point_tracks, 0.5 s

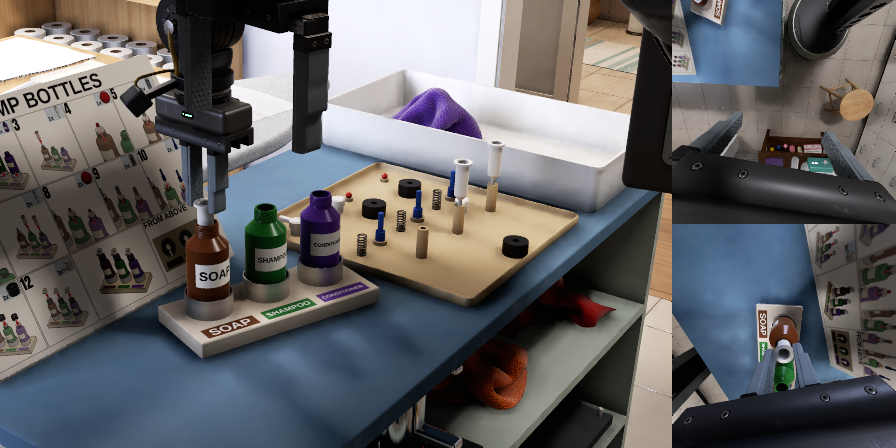R -151 -30 1246, -2 91 40, -78 -27 56, 26. L -63 -81 785, -3 91 40, 71 30 -64, 110. Base. Camera 650, 3 -91 -40
0: (202.0, 97.5, 1.198)
1: (219.0, 202.1, 1.234)
2: (190.7, 192.1, 1.259)
10: (248.6, -54.7, 0.737)
11: (310.7, 135.1, 0.744)
12: (193.3, 92.4, 0.827)
base: (0.000, 0.000, 0.000)

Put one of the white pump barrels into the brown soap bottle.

0: (202.0, 110.6, 1.204)
1: (210.8, 211.6, 1.246)
2: (198.2, 207.0, 1.258)
10: (247.7, -54.4, 0.737)
11: (309.9, 135.4, 0.744)
12: (192.6, 92.7, 0.827)
